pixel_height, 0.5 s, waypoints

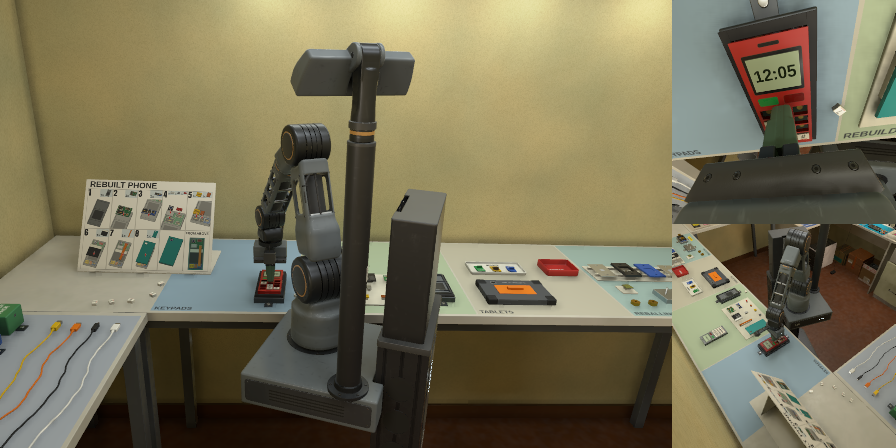R -171 679 1373, 0 100 0, 100 0 5, 0. Base. Camera 735, 1 35 94, 100 -4 0

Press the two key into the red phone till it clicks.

R270279038500500501500
